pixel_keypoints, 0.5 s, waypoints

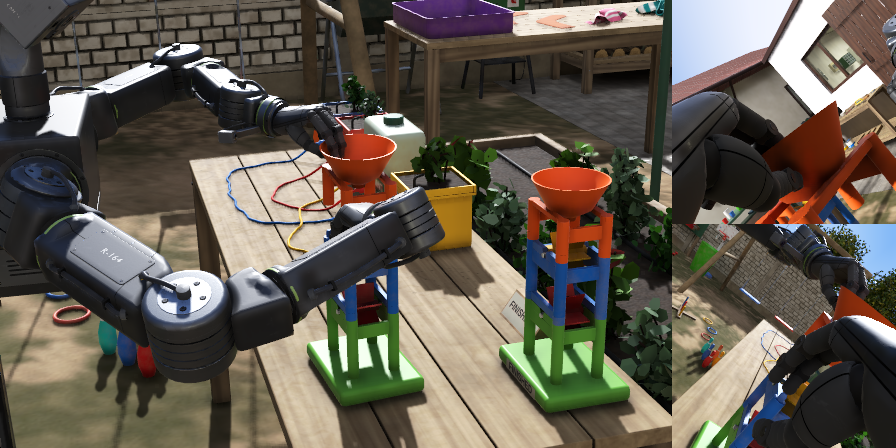R 13 43 1363, -21 66 72, -27 -75 60, 28, tips 13 19 104, 20 60 106, 5 60 105, -9 34 55, -18 33 50. L -5 -105 1516, 61 77 -17, -53 56 64, 0, tips 13 -38 103, 19 -48 105, 6 -48 105, -9 -36 47, -18 -35 42. Base. Camera 795, -4 -94 -35

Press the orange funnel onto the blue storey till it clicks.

R528457500513567499502523501t500499500i500500500m500500500r500500499l500500500 L448324504492416503498404503t507463472i496522488m498521486r500500500l501501501 B500500500
